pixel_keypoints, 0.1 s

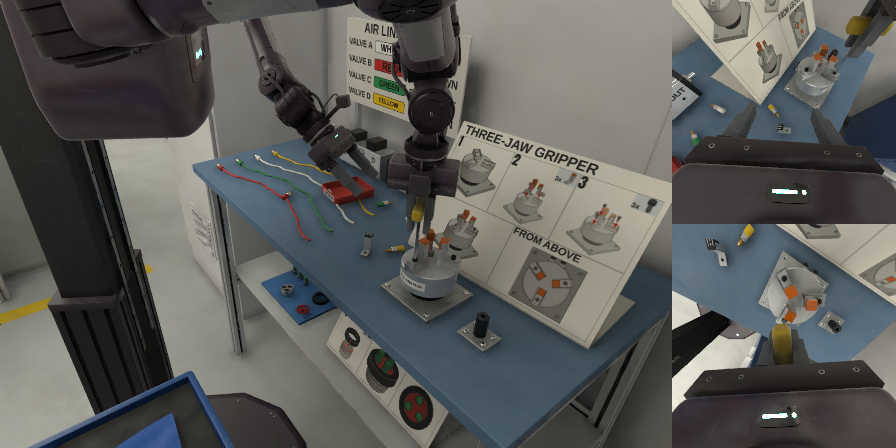R 144 1 787, 1 86 51, 95 16 -28, 17. L 59 -90 940, 69 72 6, -42 46 -78, 80. Base. Camera 581, 0 -86 -51

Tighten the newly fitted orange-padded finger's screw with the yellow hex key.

R587405502576497502586503501 L488372500 B500500500
